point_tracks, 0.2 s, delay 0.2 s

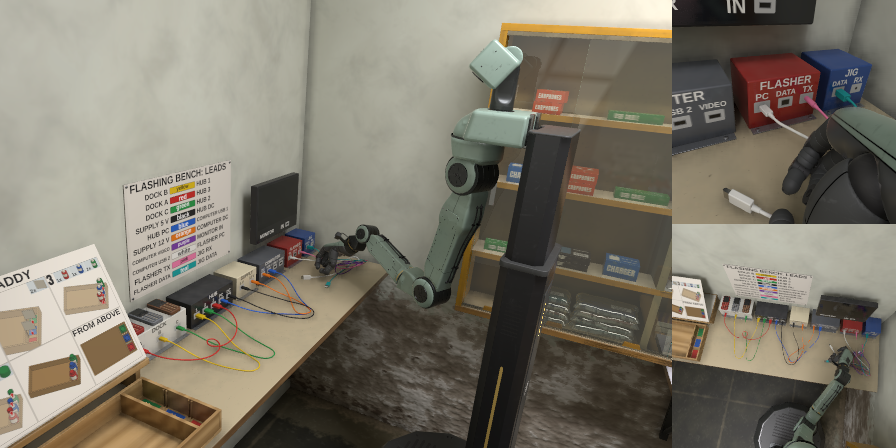R -66 185 1938, -53 85 8, -37 -32 88, 7, tips 22 38 129, 24 75 130, 8 52 89, -13 49 80. Base. Camera 817, 7 -95 -31
0: (334.3, 244.8, 1.928)
1: (319.2, 272.2, 1.926)
2: (316.9, 269.4, 1.949)
3: (0.022, 0.038, 0.129)
4: (0.024, 0.075, 0.130)
5: (0.008, 0.052, 0.089)
6: (-0.013, 0.049, 0.080)
base: (0.000, 0.000, 0.000)

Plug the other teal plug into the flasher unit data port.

0: (338.3, 244.3, 1.934)
1: (326.8, 273.4, 1.919)
2: (322.5, 270.9, 1.938)
5: (0.008, 0.053, 0.090)
6: (-0.013, 0.048, 0.080)
